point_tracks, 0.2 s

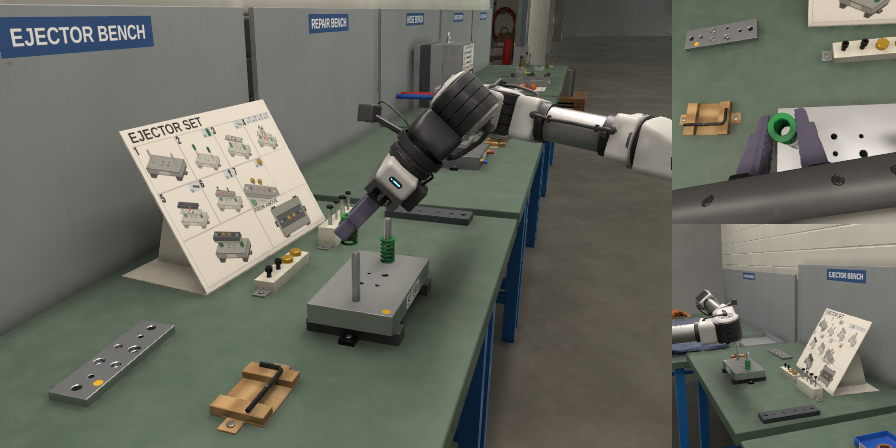R 15 3 831, -64 67 37, 20 -32 93, 23. Base. Camera 435, -2 -95 -32
0: (406.1, 163.3, 0.786)
1: (343.3, 230.5, 0.811)
2: (348.9, 220.3, 0.851)
base: (0.000, 0.000, 0.000)

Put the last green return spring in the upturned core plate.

0: (412.7, 166.5, 0.789)
1: (351.6, 230.8, 0.824)
2: (354.1, 225.9, 0.843)
